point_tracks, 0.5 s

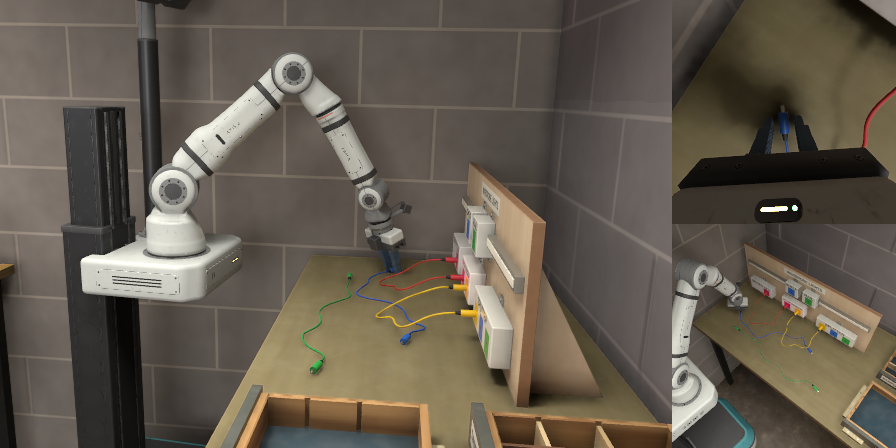R 158 120 1673, 27 88 38, 56 18 -81, 29. Base. Camera 476, 2 -98 -21
0: (381.8, 228.3, 1.627)
1: (386.4, 264.5, 1.693)
2: (397.8, 268.7, 1.653)
base: (0.000, 0.000, 0.000)

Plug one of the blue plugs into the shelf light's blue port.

0: (381.8, 228.5, 1.627)
1: (389.7, 265.8, 1.681)
2: (394.4, 267.5, 1.665)
